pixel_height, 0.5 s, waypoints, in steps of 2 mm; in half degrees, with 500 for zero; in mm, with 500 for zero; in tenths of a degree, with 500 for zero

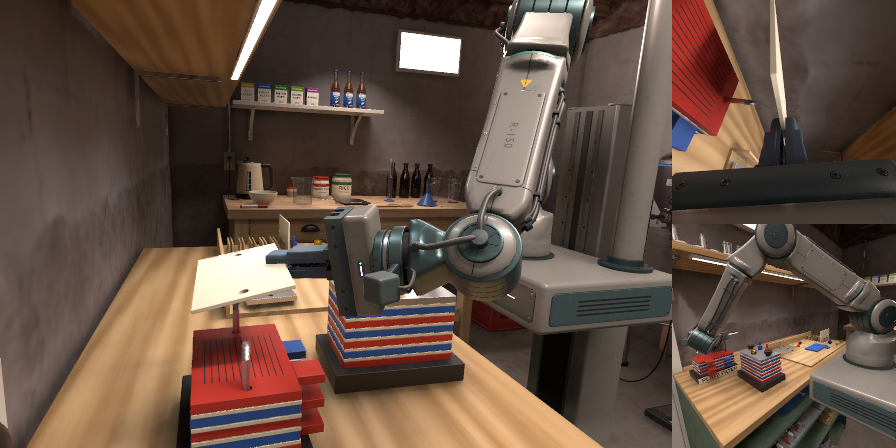R -61 131 479, -93 15 34, -19 -98 -9, 3. Base. Camera 1180, 1 17 99, 100 -4 0

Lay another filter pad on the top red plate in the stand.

R280300507492497510497 B500500500
